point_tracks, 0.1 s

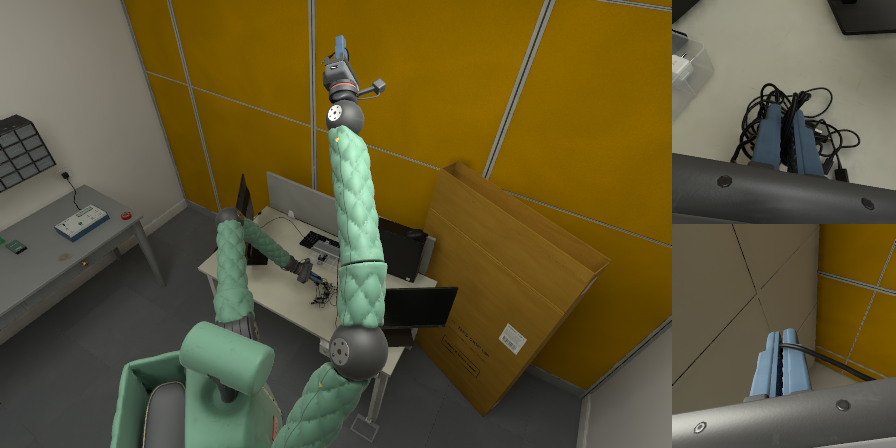R 11 -439 934, -5 -97 25, 36 22 91, 2. L -89 307 2103, 81 49 32, -22 76 -61, 8. Camera 1793, 3 -72 -69
0: (342.1, 85.5, 0.904)
1: (338.1, 39.0, 0.924)
2: (341.2, 44.9, 0.944)
10: (300.3, 269.2, 2.065)
11: (318.0, 281.3, 2.095)
12: (319.3, 277.0, 2.112)

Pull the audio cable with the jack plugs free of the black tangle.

0: (342.0, 85.6, 0.903)
1: (338.2, 39.4, 0.924)
2: (341.0, 44.7, 0.942)
10: (298.3, 261.9, 2.064)
11: (315.2, 275.9, 2.087)
12: (316.6, 272.2, 2.105)
